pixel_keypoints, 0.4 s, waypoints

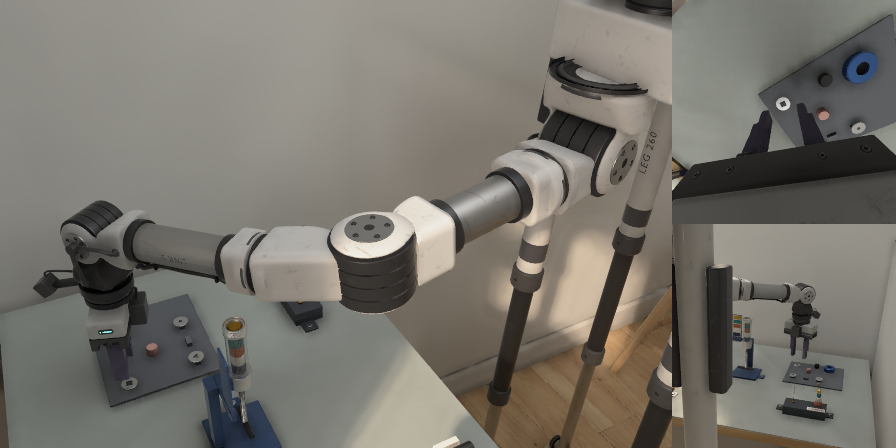R -309 198 920, -3 84 54, -16 -54 83, 36. Base. Camera 724, 0 -84 -55

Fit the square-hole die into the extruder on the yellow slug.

R279641522291753522294711521
